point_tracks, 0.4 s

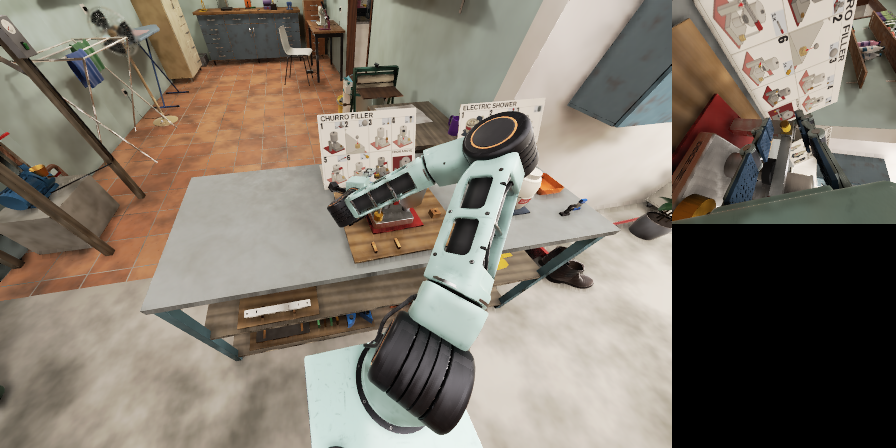R 129 -167 821, 39 -48 79, -6 -87 -49, 39. Base. Camera 655, 0 -66 -75
0: (360.2, 189.0, 0.727)
1: (370.0, 185.0, 0.836)
2: (370.3, 169.4, 0.806)
base: (0.000, 0.000, 0.000)

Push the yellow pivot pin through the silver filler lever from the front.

0: (349.2, 194.1, 0.694)
1: (360.9, 194.8, 0.814)
2: (360.7, 167.5, 0.765)
